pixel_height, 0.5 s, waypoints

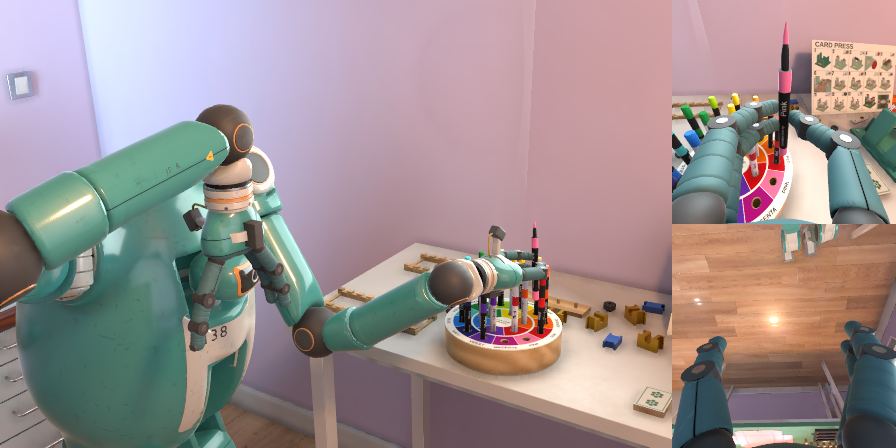R -143 430 893, 0 100 0, 60 1 80, 126, tips 0 -75 146, 12 74 147, -12 74 147. L 332 552 1305, 73 17 66, 67 -2 -74, 8, tips 0 13 145, 12 -13 146, -12 -12 146. Base. Camera 764, -2 33 94, 100 5 0

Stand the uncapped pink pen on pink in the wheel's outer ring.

R239314334500500500500 L524301136503497505492t500494498i500504499m500505498
